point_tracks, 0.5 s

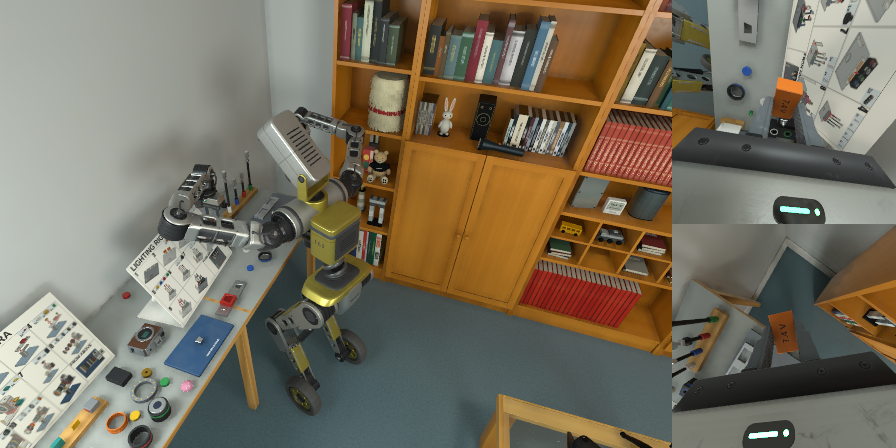R -204 -399 2053, -18 54 82, 89 -26 37, 30. L -478 -17 1547, -3 78 62, -96 -21 21, 30. Base. Camera 1227, 3 -78 -62
0: (297.8, 128.0, 1.955)
1: (290.7, 146.2, 2.044)
2: (299.8, 144.4, 2.062)
10: (206.2, 192.8, 1.472)
11: (205.6, 217.2, 1.552)
12: (217.1, 219.8, 1.542)
base: (0.000, 0.000, 0.000)

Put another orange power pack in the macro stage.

0: (298.3, 128.0, 1.955)
1: (292.1, 145.9, 2.046)
2: (299.3, 144.5, 2.061)
10: (206.4, 192.7, 1.473)
11: (206.9, 217.3, 1.552)
12: (216.2, 219.5, 1.543)
base: (0.006, 0.000, 0.038)
